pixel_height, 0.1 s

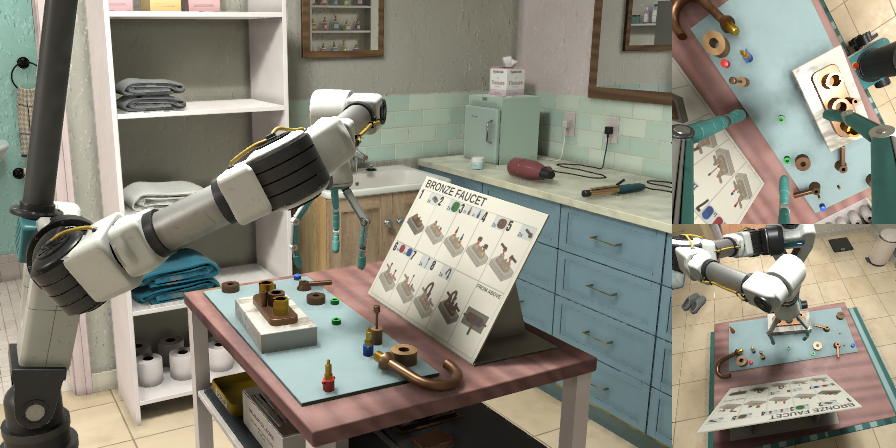R -11 430 1426, 0 100 0, -81 0 59, 125, tips 0 -69 200, 60 35 200, -60 35 200. Base. Camera 581, 0 25 97, 100 1 0

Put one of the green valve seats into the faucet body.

R333269125500500500481t500511500i490494500m510494500 B500500500
